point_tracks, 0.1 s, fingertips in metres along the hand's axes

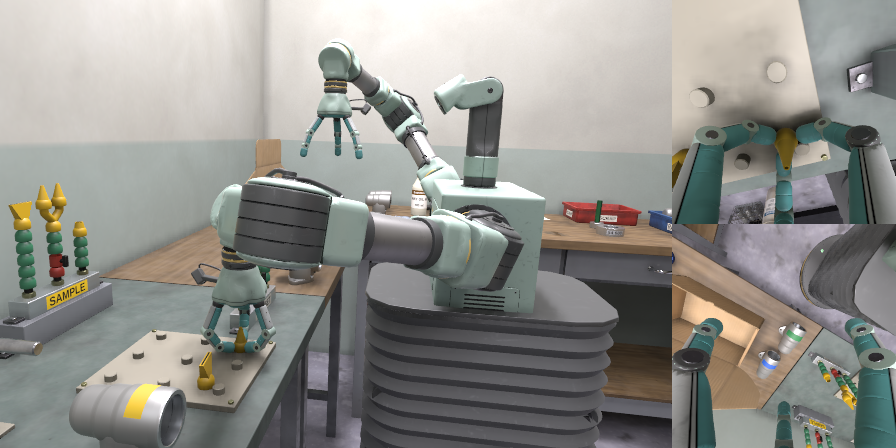R -6 -189 1236, -3 98 19, -15 18 -97, 142, tips 0 -82 147, 71 41 147, -71 41 147. L -164 215 810, -3 98 19, -6 -19 98, 24, tips 0 23 133, 16 -9 133, -16 -9 133. Base. Camera 384, 3 -98 -19
0: (334.1, 104.3, 1.213)
1: (337.0, 150.3, 1.315)
2: (327.6, 152.4, 1.157)
3 thumb: (0.000, -0.082, 0.147)
4 index: (0.071, 0.041, 0.147)
5 middle: (-0.071, 0.041, 0.147)
10: (239.2, 280.9, 0.787)
11: (241.2, 341.9, 0.831)
12: (237.8, 353.5, 0.788)
13 thumb: (0.000, 0.023, 0.133)
14 index: (0.016, -0.009, 0.133)
15 middle: (-0.016, -0.009, 0.133)
base: (0.000, 0.000, 0.000)

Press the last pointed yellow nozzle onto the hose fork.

10: (239.2, 279.8, 0.787)
11: (240.6, 343.1, 0.823)
12: (238.5, 350.1, 0.797)
13 thumb: (0.000, 0.018, 0.133)
14 index: (0.015, -0.009, 0.133)
15 middle: (-0.015, -0.009, 0.133)
